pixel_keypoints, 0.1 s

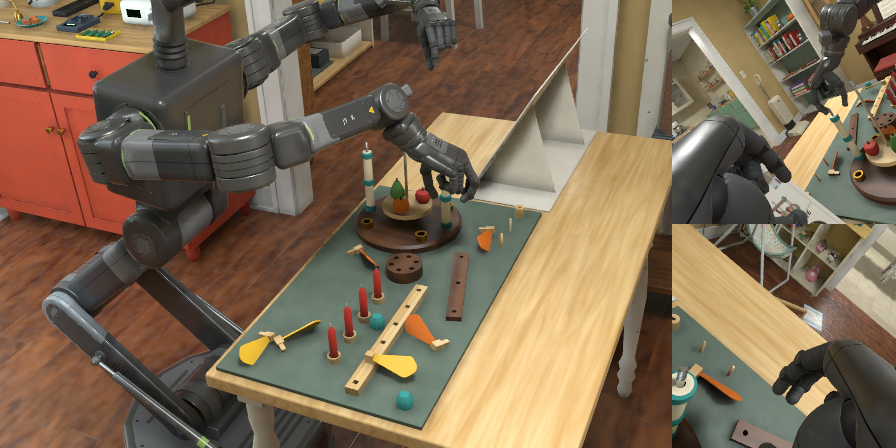R 213 -59 1609, 13 78 61, 96 4 -27, 42, tips 15 19 124, 24 76 125, 7 75 125, -10 40 65, -21 39 60. L 217 -361 1912, 8 100 -1, -15 2 99, 15, tips 15 -26 124, 16 -68 125, 6 -44 74, -10 -40 66, -21 -39 60. Base. Camera 955, -8 -85 -52

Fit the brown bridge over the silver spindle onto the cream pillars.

R612415491600497487630497488t500500500i500500500m500500500r500500501l500500500 L591180500593260498597256502t500500500i500500500m500500500l501500500
